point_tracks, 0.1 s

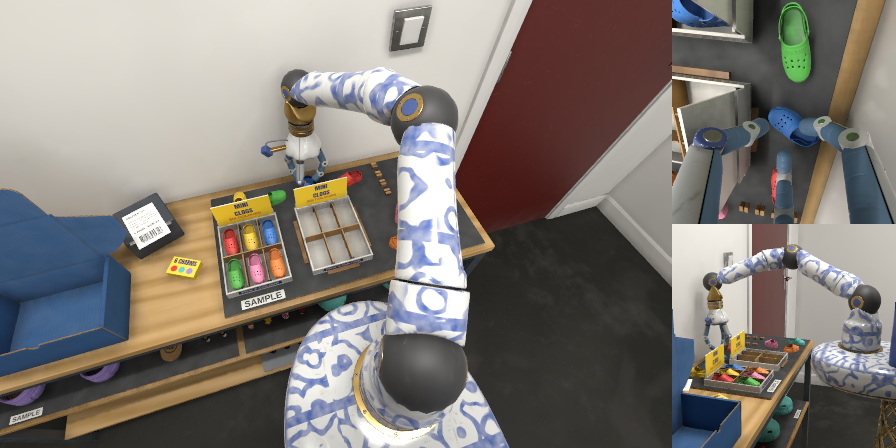R -83 -120 884, -1 66 75, 12 -74 66, 39, tips 0 -27 147, 24 14 147, -24 14 147. Base. Head -17 56. Camera 732, 0 -56 -83
0: (301.4, 140.1, 0.794)
1: (302.2, 185.5, 0.864)
2: (306.1, 171.2, 0.903)
3: (0.000, -0.027, 0.147)
4: (0.024, 0.014, 0.147)
5: (-0.024, 0.014, 0.147)
base: (0.000, 0.000, 0.000)
head: (-0.299, 0.978)

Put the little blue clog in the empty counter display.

0: (301.3, 144.1, 0.805)
1: (302.6, 187.8, 0.877)
2: (305.7, 175.2, 0.911)
3: (0.000, -0.023, 0.147)
4: (0.019, 0.011, 0.147)
5: (-0.019, 0.011, 0.147)
